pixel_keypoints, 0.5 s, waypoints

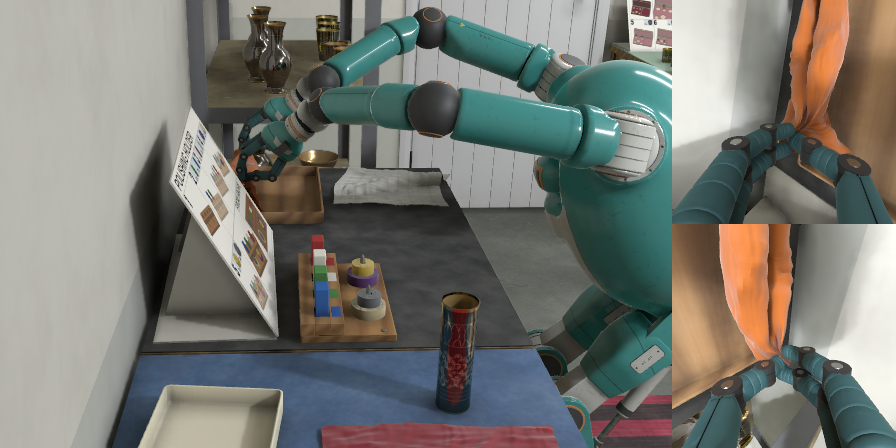R -201 -183 1894, -74 52 42, -67 -62 -42, 0, tips 0 -6 146, 12 6 148, -12 -2 144. L -192 -108 1722, -74 53 41, 67 62 41, 0, tips 0 13 143, 12 3 143, -12 2 145. Base. Camera 661, 1 -92 -38

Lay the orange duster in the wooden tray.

R468347505441405509434398510t500526484i500477488m500488493 L469387506441449510433442511t500482491i500512493m500516491
